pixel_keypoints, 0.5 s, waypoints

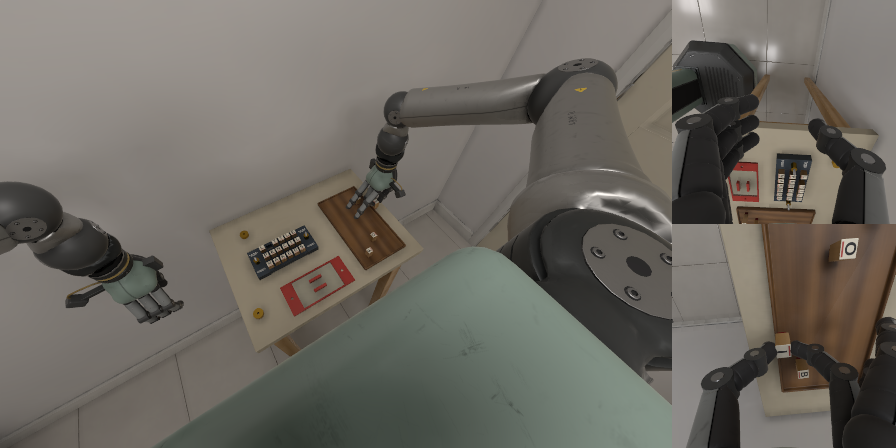R 131 -76 808, -5 58 81, -85 41 -34, 11, tips 0 -16 144, 23 93 137, 0 13 146, -23 93 137. L -388 160 557, 0 56 83, -52 -71 48, 52, tips 0 35 145, 23 -34 147, 0 -34 147, -23 -34 147. Base. Head -31 56. Camera 1500, 0 -56 -83

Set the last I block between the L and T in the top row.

R518424452516466453513472452t500511496i500488507m500483492r500492505 L291573500325587498331623503t500499500i500500500m500500500r500500500 B500500500
